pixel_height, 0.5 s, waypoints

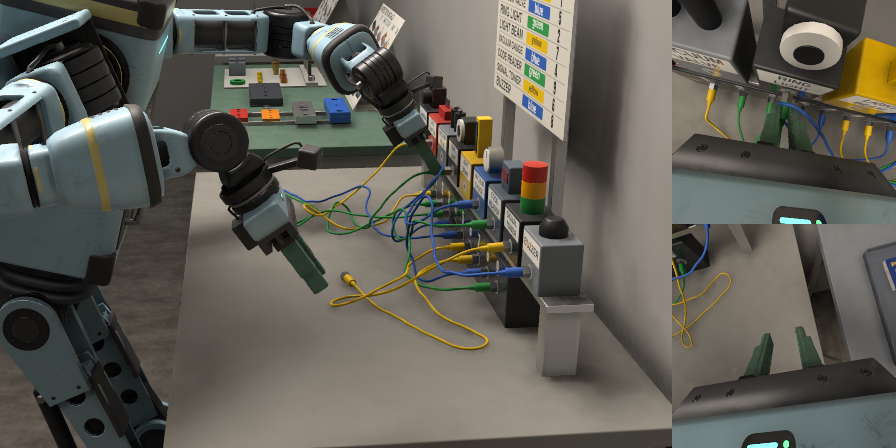R -25 457 1098, 55 83 4, 9 -1 -100, 33. L 183 503 1740, 52 85 6, 12 -1 -99, 13. Base. Camera 649, 0 33 94, 100 0 0

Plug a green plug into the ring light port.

R314275192 L434166144499501500487 B500500500
